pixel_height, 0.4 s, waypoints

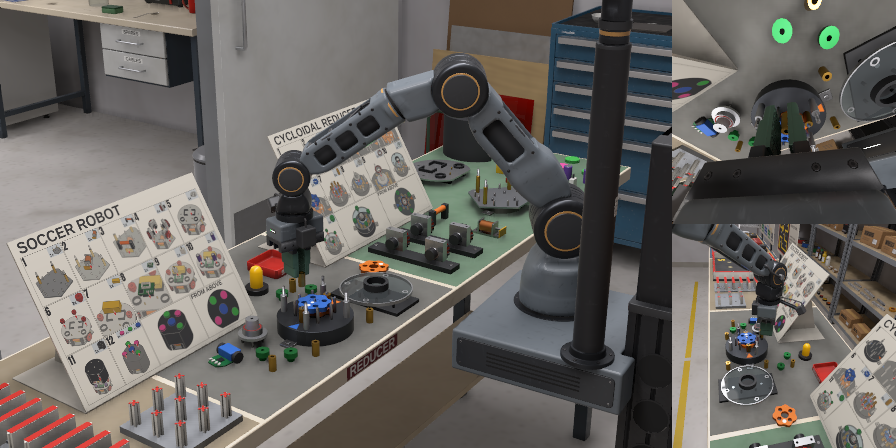R -87 798 1774, 0 100 0, 82 0 58, 12. Base. Camera 899, -1 37 93, 100 2 0

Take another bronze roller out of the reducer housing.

R311256077500506500497 B500500500
